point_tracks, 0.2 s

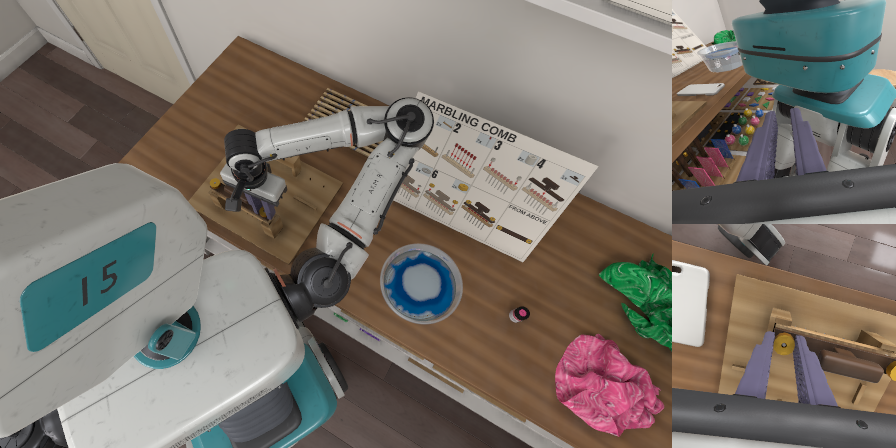R -173 -33 959, -1 39 92, -91 -39 15, 25. L -429 200 891, 93 34 13, -27 88 -38, 17. Base. Camera 993, 0 -39 -92
0: (254.9, 185.7, 0.849)
1: (271.6, 213.0, 0.956)
2: (255.4, 205.9, 0.962)
10: (90.7, 295.0, 0.876)
11: (140.8, 320.1, 0.884)
12: (148.3, 304.0, 0.899)
base: (0.000, 0.000, 0.000)

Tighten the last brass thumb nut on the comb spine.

0: (254.6, 185.5, 0.850)
1: (265.8, 212.5, 0.957)
2: (261.2, 206.7, 0.963)
10: (90.7, 294.9, 0.876)
11: (140.8, 320.0, 0.884)
12: (148.4, 303.8, 0.899)
